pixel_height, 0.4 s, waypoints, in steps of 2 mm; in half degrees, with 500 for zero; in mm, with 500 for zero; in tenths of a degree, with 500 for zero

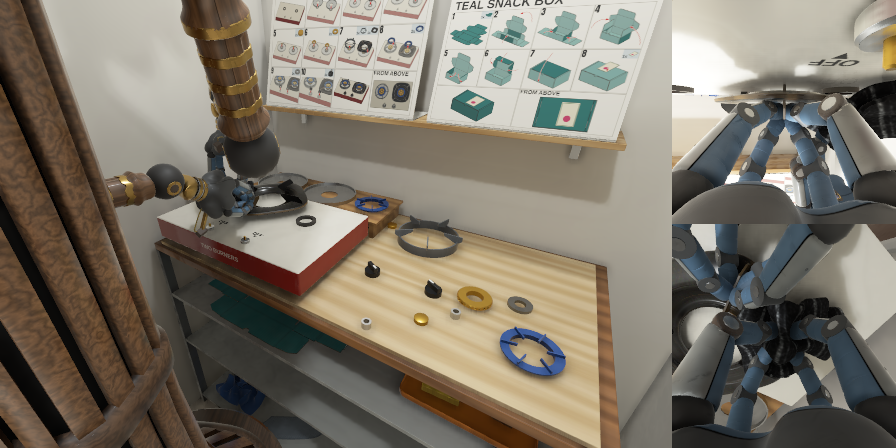R -337 397 1002, -4 99 -12, -75 5 66, 19, tips 0 -21 176, 19 0 176, -4 17 176, -21 -4 176. L -276 418 939, 42 52 74, -79 61 3, 1, tips 0 12 174, 9 -1 179, -1 -9 178, -9 2 179. Base. Camera 1362, -1 47 88, 100 1 0

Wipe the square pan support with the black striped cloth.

R231190477497499502486t500532476i456500461m504456460r546504461 L245202470499500501499t500473478i449500448m501549449r551499448 B500500500
